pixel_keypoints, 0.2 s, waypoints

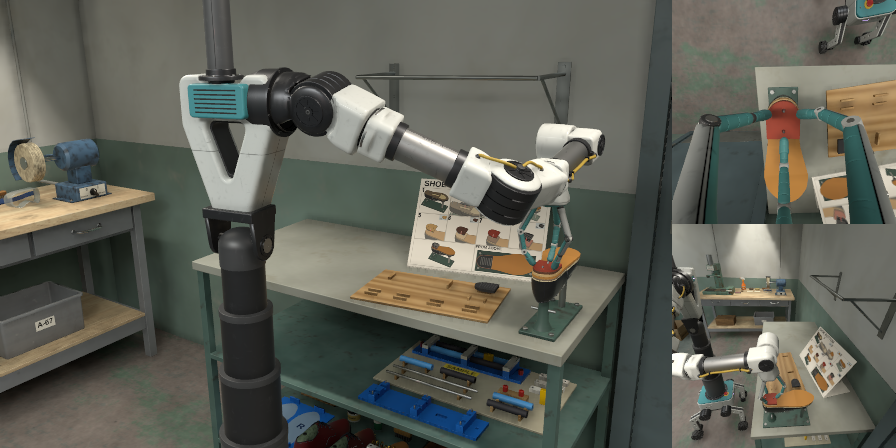R 505 90 1503, 2 96 28, -39 -25 89, 46, tips 0 -28 199, 25 14 199, -27 16 199. Base. Camera 1501, -3 -96 -27

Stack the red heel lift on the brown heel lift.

R710483500720563494695546506t500489501i510505500m492504500 B500500500
